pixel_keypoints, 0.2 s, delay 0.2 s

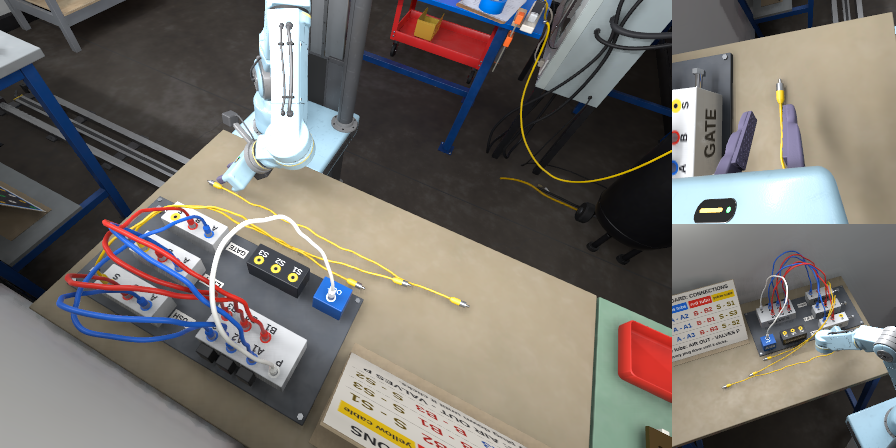R -235 -126 777, -77 14 62, 34 -73 59, 32. Camera 665, 9 -56 -82

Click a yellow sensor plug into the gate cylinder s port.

R433405533390433525401409522
